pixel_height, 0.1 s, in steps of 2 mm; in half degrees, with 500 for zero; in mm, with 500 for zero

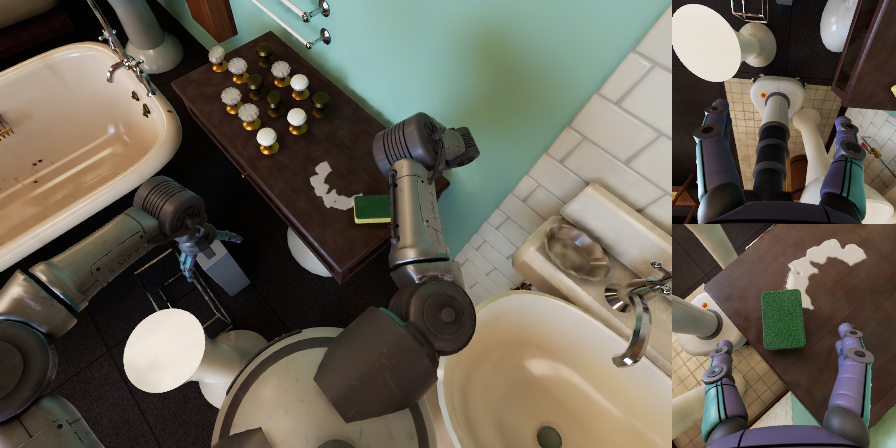R 139 689 435, -61 80 -3, -4 0 100, 83, tips 0 -50 96, 8 49 97, -8 49 97. L -208 557 213, 0 100 0, 76 0 65, 83, tips 0 50 96, 8 -49 97, -8 -49 97. Camera 1492, 0 90 44, 100 0 0

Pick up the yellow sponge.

R394190392500500500500 L216259458
